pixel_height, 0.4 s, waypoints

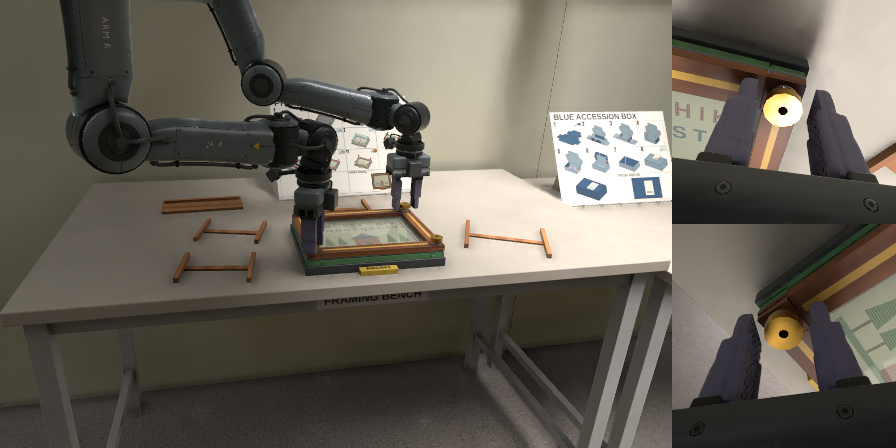R -36 420 954, 0 100 0, 25 0 97, 38. L 181 419 1209, 0 100 0, 96 0 27, 38. Base. Camera 485, 1 37 93, 100 -3 0

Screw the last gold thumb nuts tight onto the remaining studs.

R312242065500397500500 L404202065500397500500 B500500500
